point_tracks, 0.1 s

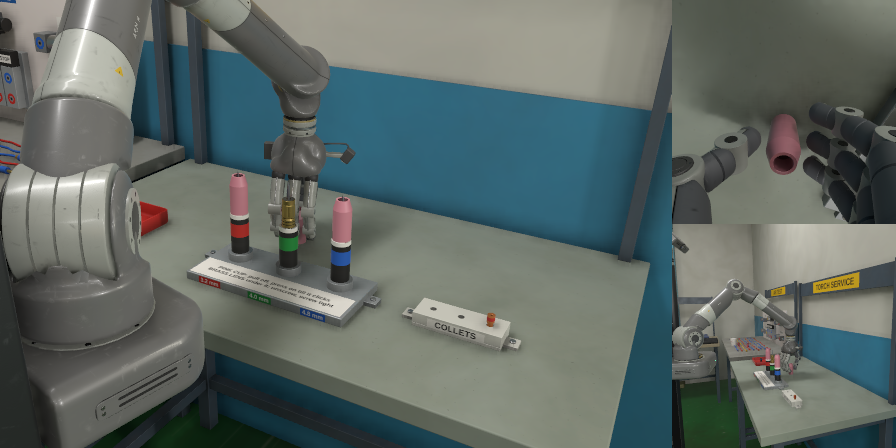R -72 -7 1285, -4 91 41, -15 40 -90, 44, tips 0 -35 176, 30 32 178, 0 33 178, -30 32 178. Camera 570, 3 -91 -41
0: (298.1, 160.1, 1.235)
1: (300.5, 212.9, 1.314)
2: (293.8, 226.3, 1.256)
3: (0.000, -0.035, 0.176)
4: (0.030, 0.032, 0.178)
5: (0.000, 0.033, 0.178)
6: (-0.030, 0.032, 0.178)

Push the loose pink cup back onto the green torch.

0: (298.1, 159.8, 1.235)
1: (300.1, 213.5, 1.310)
2: (294.2, 225.2, 1.260)
3: (0.000, -0.027, 0.176)
5: (0.000, 0.029, 0.178)
